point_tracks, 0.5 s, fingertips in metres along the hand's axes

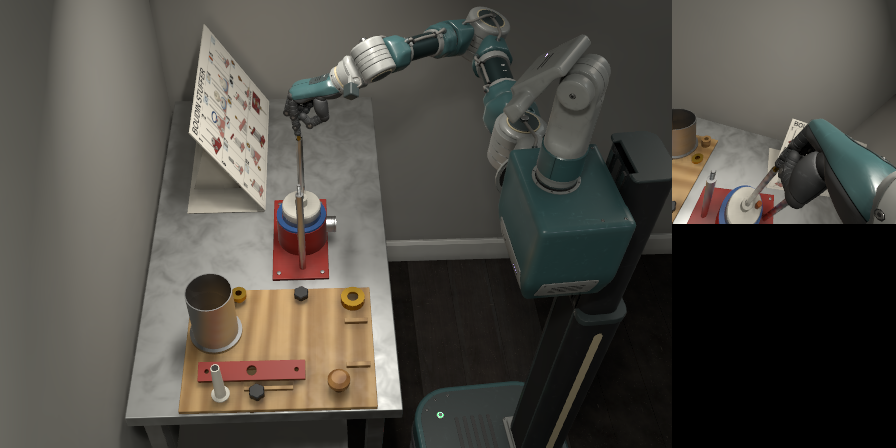R -78 -195 1624, -25 76 61, -95 -31 0, 0, tips 21 44 81, 17 46 124, 6 44 74, -10 40 67, -22 39 60. Base. Camera 1428, 0 -67 -75
0: (310.6, 78.9, 1.551)
1: (301.9, 130.6, 1.624)
2: (292.8, 127.6, 1.624)
3 thumb: (0.021, 0.044, 0.081)
4 index: (0.017, 0.046, 0.124)
5 middle: (0.006, 0.044, 0.074)
6 ring: (-0.010, 0.040, 0.067)
7 little: (-0.022, 0.039, 0.060)
base: (0.000, 0.000, 0.000)

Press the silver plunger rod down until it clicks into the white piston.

0: (310.2, 80.1, 1.554)
1: (302.0, 131.7, 1.627)
2: (292.9, 128.8, 1.627)
3 thumb: (0.022, 0.044, 0.081)
4 index: (0.017, 0.047, 0.125)
5 middle: (0.007, 0.044, 0.075)
